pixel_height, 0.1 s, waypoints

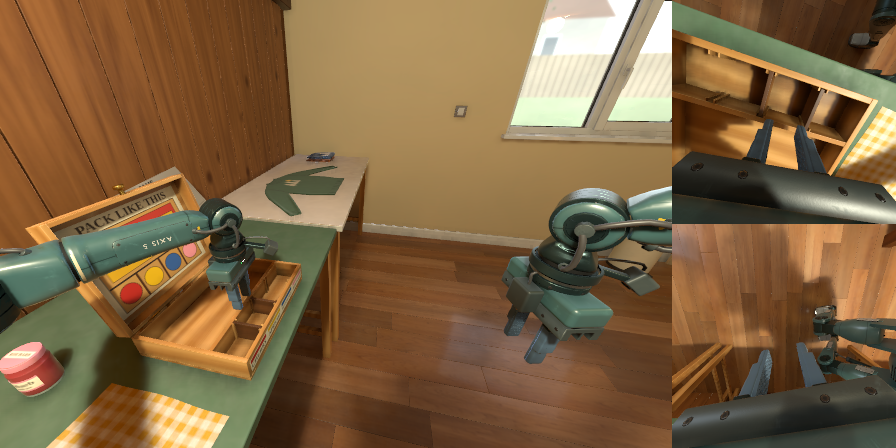R 288 334 248, -1 100 -1, 3 -1 -100, 36. L -217 412 420, 1 100 1, -12 1 -99, 31. Base. Camera 507, 0 46 89, 100 0 0

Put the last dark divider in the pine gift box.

R522340173 L203311098500493500500 B500500500
